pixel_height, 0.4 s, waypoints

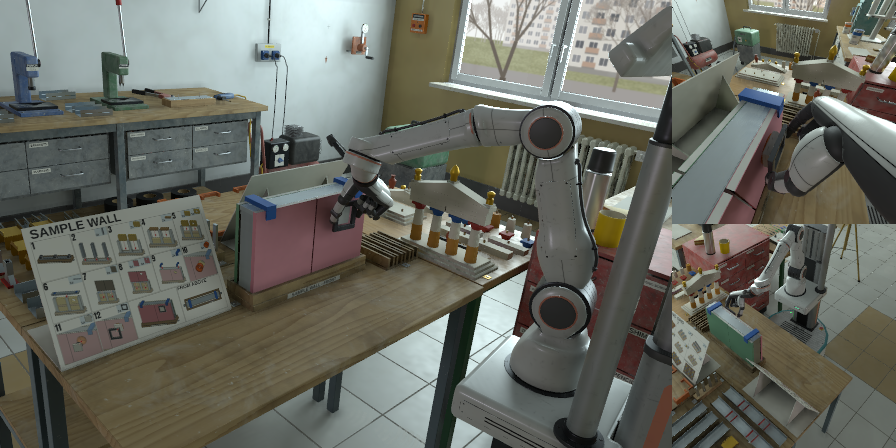R 82 551 1480, -37 88 31, 70 4 71, 51, tips 22 17 176, 21 115 178, 9 64 89, -14 61 79, -31 60 72. Base. Camera 759, 3 36 93, 100 -9 0

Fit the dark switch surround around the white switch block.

R345213208500500500485t500511499i502489499m500500500r499500500l501500500 B500500500
